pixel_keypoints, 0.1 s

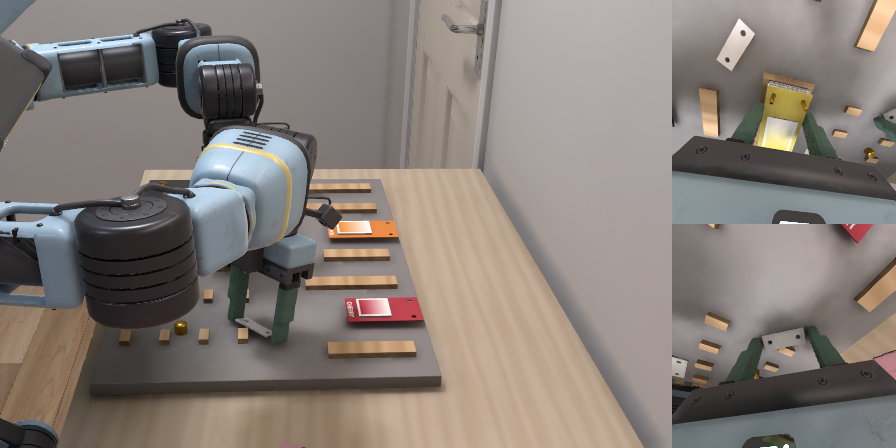R -96 120 1068, -16 94 29, 76 31 -58, 65. L -145 14 1222, -1 90 43, 7 43 -90, 55. Base. Camera 1410, 3 -90 -44

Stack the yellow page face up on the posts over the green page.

R435507500 L393394500396529504398498496
